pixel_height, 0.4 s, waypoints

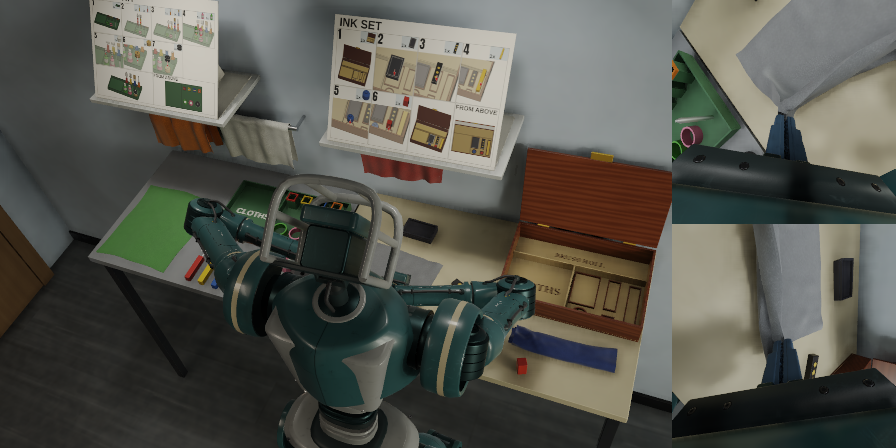R -34 1445 1003, 24 79 56, 32 -61 73, 2. L -195 1451 1087, 19 89 42, 22 38 -90, 3. Base. Camera 1512, -11 75 65, 99 15 0

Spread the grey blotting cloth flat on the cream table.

R401307042489500504498 L340286039484491504502 B500500500
